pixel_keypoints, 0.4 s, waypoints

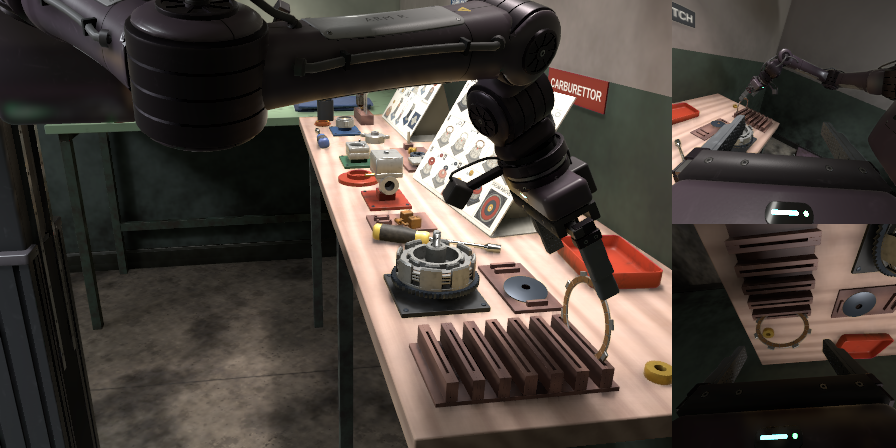R 272 43 679, 47 80 37, -13 -36 93, 110. L -68 -245 967, 39 39 -83, -89 -9 -46, 110. Base. Camera 388, -1 -93 -36

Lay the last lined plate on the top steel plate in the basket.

R700511534766677534712595529 L435254500419259500493284500 B500500500
